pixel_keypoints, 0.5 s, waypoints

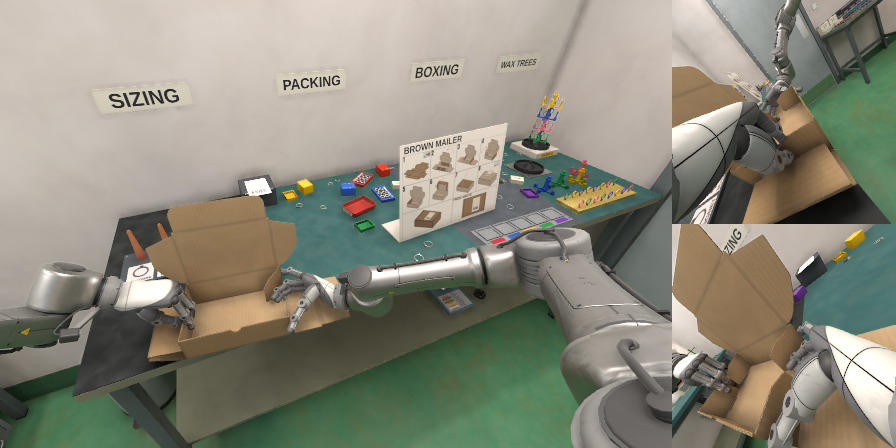R -140 189 730, -89 44 -14, -35 -45 82, 104, tips 6 -35 120, 24 144 111, 7 86 135, -7 85 131. L -337 220 680, 29 70 65, -90 42 -6, 0, tips 18 -48 133, 27 -59 137, 6 -44 128, -11 -45 61. Base. Head -23 37. Camera 1446, 0 -80 -60

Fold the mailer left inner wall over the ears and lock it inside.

R486585508447647506438597508t500504503i500498501m499500500r493506501 L329604526349656518358651521t499491497i496516494m500496503r500500500 B500500500
